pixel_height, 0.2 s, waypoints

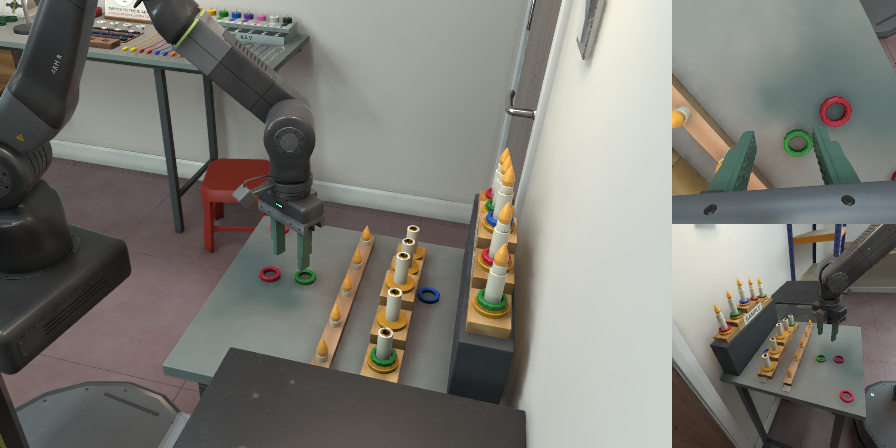R -55 592 814, 0 100 -1, -72 1 70, 50. Base. Camera 680, 2 54 84, 100 -4 0

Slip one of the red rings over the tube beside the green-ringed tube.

R275250070500500500500 B500500500
